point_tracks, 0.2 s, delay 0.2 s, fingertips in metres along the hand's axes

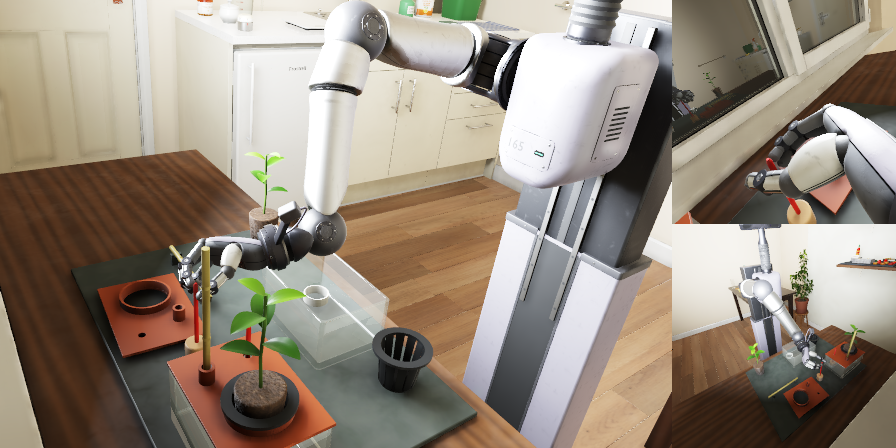R -196 81 730, -54 63 -56, -84 -32 44, 16, tips 19 5 105, 17 33 95, 4 36 95, -7 22 67. Base. Camera 551, 10 -88 -46
0: (242.5, 227.0, 0.798)
1: (194.8, 290.5, 0.723)
2: (174.9, 280.2, 0.738)
3 thumb: (0.019, 0.005, 0.105)
4 index: (0.017, 0.033, 0.095)
5 middle: (0.004, 0.036, 0.095)
6 ring: (-0.007, 0.022, 0.067)
base: (0.000, 0.000, 0.000)

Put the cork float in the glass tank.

0: (242.4, 227.2, 0.797)
1: (192.4, 289.6, 0.724)
2: (176.9, 281.7, 0.736)
3 thumb: (0.017, 0.014, 0.105)
4 index: (0.017, 0.033, 0.096)
5 middle: (0.004, 0.035, 0.094)
6 ring: (-0.007, 0.023, 0.066)
